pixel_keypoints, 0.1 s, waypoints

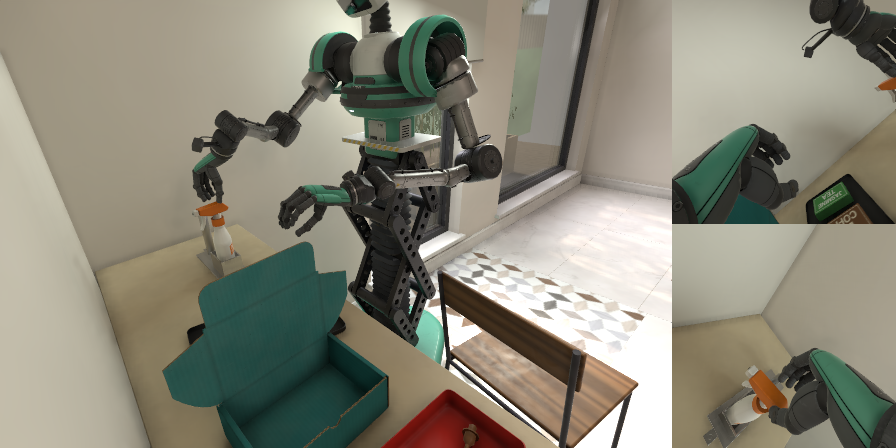R -348 -74 1006, 6 91 41, -89 -14 43, 35, tips 15 22 125, 21 72 125, 4 71 125, -13 72 122, -28 70 109. L -97 4 797, -60 80 6, 71 49 51, 30, tips 15 -24 125, 21 -69 125, 4 -69 125, -13 -69 121, -27 -71 109. Base. Camera 571, -7 -91 -42

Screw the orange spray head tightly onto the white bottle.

R367396502387459511365461490t500497500i500503500m500503500r500503499l501508500 L488436500465510502446491498t500500500r500500501l500500500 B500500500
